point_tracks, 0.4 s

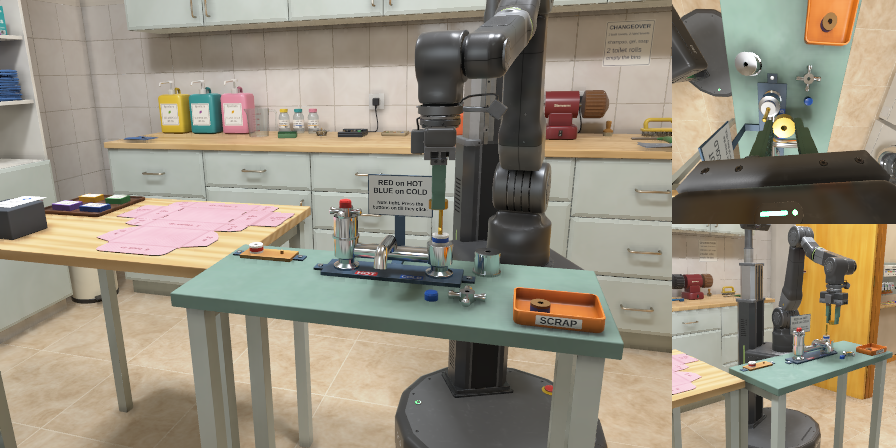R 168 -41 882, 3 96 27, -17 27 -95, 29. Camera 1175, -3 -96 -27
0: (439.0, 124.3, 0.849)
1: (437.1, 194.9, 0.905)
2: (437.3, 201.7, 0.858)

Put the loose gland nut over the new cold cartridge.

0: (442.3, 123.0, 0.876)
1: (431.6, 193.0, 0.923)
2: (449.4, 196.6, 0.894)
